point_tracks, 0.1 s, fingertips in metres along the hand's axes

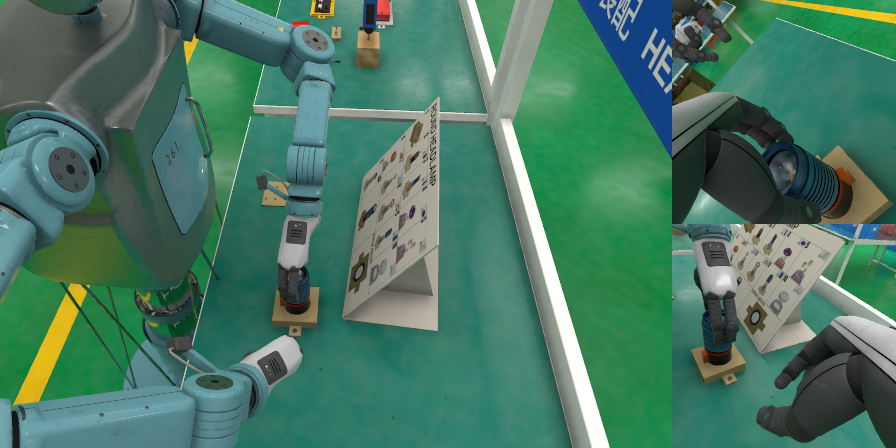R -107 207 782, -26 28 92, 85 -39 36, 12, tips 16 28 124, 15 66 125, 6 43 74. L -80 104 973, -1 67 75, 11 -74 66, 59, tips 15 -10 125, 24 -84 126, 6 -84 126. Base. Camera 904, 1 -67 -75
0: (277.6, 355.4, 0.671)
1: (255.4, 363.7, 0.776)
2: (274.3, 353.6, 0.787)
3 thumb: (0.016, 0.028, 0.124)
4 index: (0.015, 0.066, 0.125)
5 middle: (0.006, 0.043, 0.074)
10: (289.4, 236.8, 0.884)
11: (296.0, 261.2, 0.999)
12: (289.3, 294.9, 0.947)
13 thumb: (0.015, -0.010, 0.125)
14 index: (0.024, -0.084, 0.126)
15 middle: (0.006, -0.084, 0.126)
base: (0.000, 0.000, 0.000)

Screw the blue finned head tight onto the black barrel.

0: (277.5, 355.4, 0.671)
1: (255.5, 363.6, 0.776)
2: (274.1, 353.7, 0.787)
5 middle: (0.007, 0.044, 0.074)
10: (289.3, 236.9, 0.884)
11: (287.7, 261.8, 0.998)
12: (297.9, 294.4, 0.948)
14 index: (0.024, -0.085, 0.126)
